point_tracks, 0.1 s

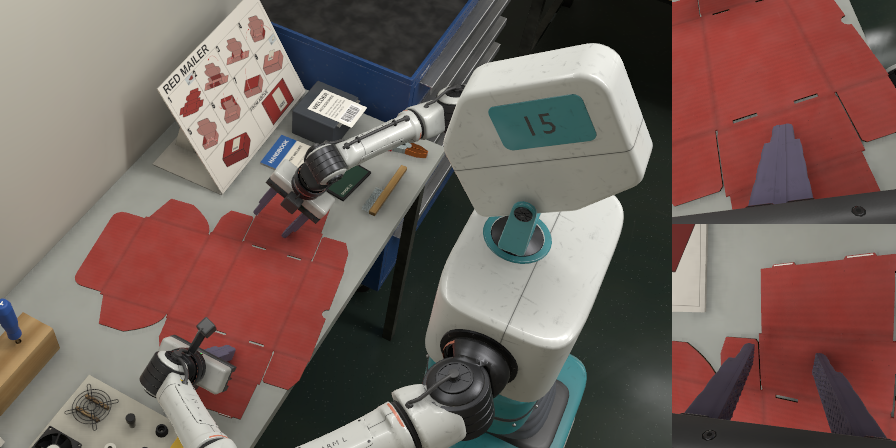R -130 -9 1856, -43 39 81, 77 63 10, 65. L -205 242 1664, 27 1 96, 88 41 -25, 0. Base. Camera 1477, 6 -63 -78
0: (295.6, 194.8, 1.758)
1: (257.1, 206.0, 1.851)
2: (288.4, 231.6, 1.860)
10: (199.3, 361.4, 1.549)
11: (230.5, 354.5, 1.662)
12: (221.5, 349.8, 1.667)
base: (0.000, 0.000, 0.000)

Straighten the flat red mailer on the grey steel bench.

0: (311.3, 202.4, 1.754)
1: (272.5, 213.8, 1.847)
2: (304.3, 239.4, 1.855)
10: (201.6, 365.3, 1.549)
11: (233.0, 359.0, 1.661)
12: (224.0, 354.3, 1.667)
